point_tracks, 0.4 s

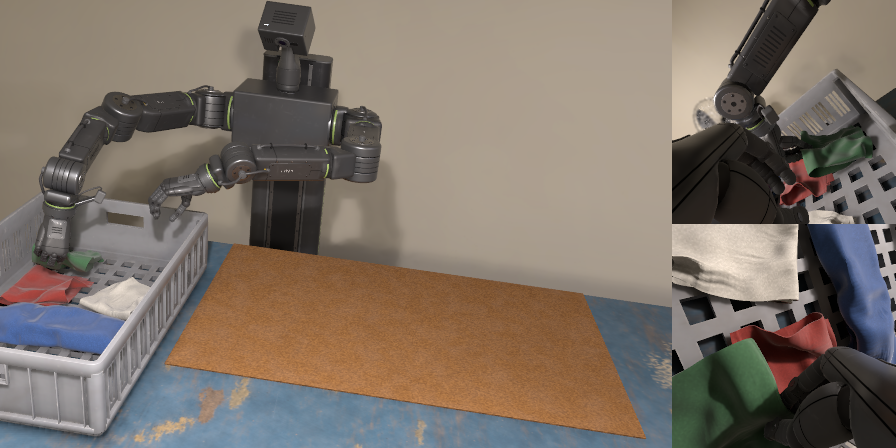R -607 73 1482, -42 49 76, 9 86 -51, 0, tips 12 32 105, 19 43 106, 3 43 106, -10 38 102, -23 40 92. L -370 -21 1478, -43 84 33, 89 35 29, 20, tips 13 -23 104, 17 -55 105, 3 -56 105, -10 -57 102, -23 -58 92. Base. Camera 807, 10 -90 -41
0: (62.1, 229.8, 1.391)
1: (56.4, 252.6, 1.487)
2: (55.4, 260.8, 1.477)
3: (0.012, 0.032, 0.105)
4: (0.019, 0.043, 0.106)
5: (0.003, 0.043, 0.106)
6: (-0.010, 0.038, 0.102)
7: (-0.023, 0.040, 0.092)
10: (184.5, 165.4, 1.438)
11: (173.3, 216.5, 1.484)
12: (155.7, 210.1, 1.472)
13: (0.013, -0.023, 0.104)
14: (0.017, -0.055, 0.105)
15: (0.003, -0.056, 0.105)
16: (-0.010, -0.057, 0.102)
17: (-0.023, -0.058, 0.092)
base: (0.000, 0.000, 0.000)

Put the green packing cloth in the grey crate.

0: (60.8, 237.3, 1.391)
1: (55.2, 259.7, 1.487)
2: (54.1, 267.8, 1.477)
3: (0.016, 0.057, 0.094)
4: (0.016, 0.028, 0.099)
5: (0.004, 0.035, 0.102)
10: (184.5, 165.4, 1.438)
11: (173.4, 216.6, 1.484)
12: (155.6, 210.1, 1.472)
